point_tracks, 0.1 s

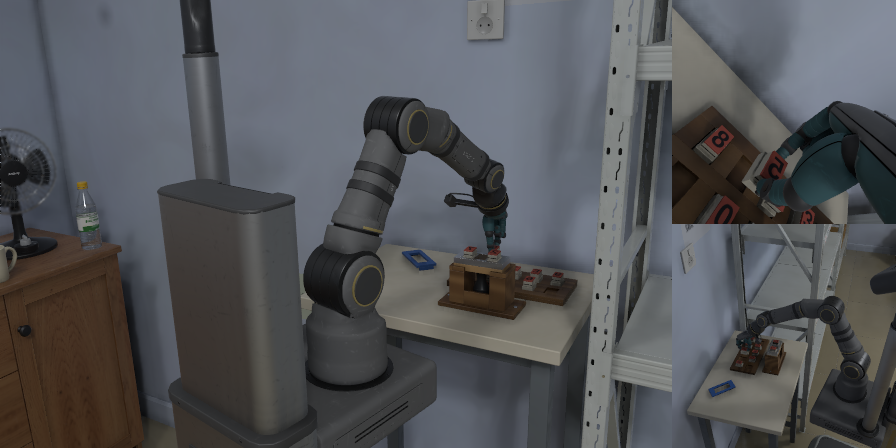R 351 51 1431, 5 96 28, 54 -26 80, 12, tips 13 21 104, 13 54 105, 6 37 54. Base. Camera 545, -4 -96 -28
0: (494.4, 193.5, 1.398)
1: (491.2, 248.3, 1.418)
2: (496.1, 244.1, 1.444)
3: (0.013, 0.021, 0.104)
4: (0.013, 0.054, 0.105)
5: (0.006, 0.037, 0.054)
base: (0.000, 0.000, 0.000)

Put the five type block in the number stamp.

0: (488.6, 176.7, 1.348)
1: (488.9, 232.9, 1.373)
2: (492.2, 230.1, 1.389)
3: (0.014, 0.035, 0.101)
4: (0.015, 0.041, 0.101)
5: (0.006, 0.037, 0.053)
